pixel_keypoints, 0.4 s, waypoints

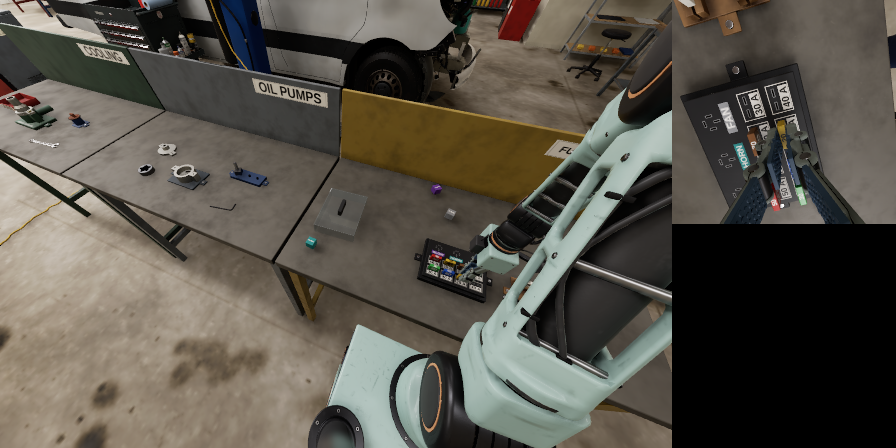R 379 148 651, 0 59 81, -39 75 -54, 7. Base. Camera 677, 0 -58 -81

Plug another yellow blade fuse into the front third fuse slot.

R651545500629566504628582496 B500500500
